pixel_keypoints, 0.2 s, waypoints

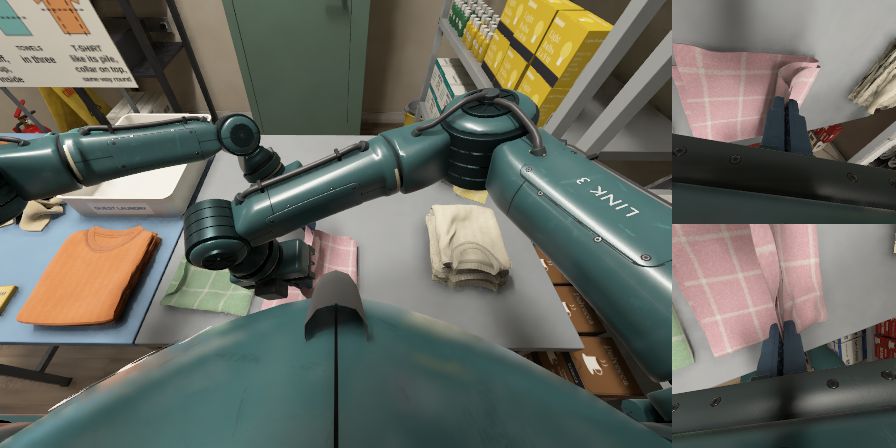R -56 100 469, 35 42 83, 93 -20 -29, 3. L -57 0 548, 48 68 56, 87 -33 -36, 2. Base. Head 0 53. Camera 1347, 0 -61 -79

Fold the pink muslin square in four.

R413561539452592527460590530 L421442534465504527458507524 B500500500
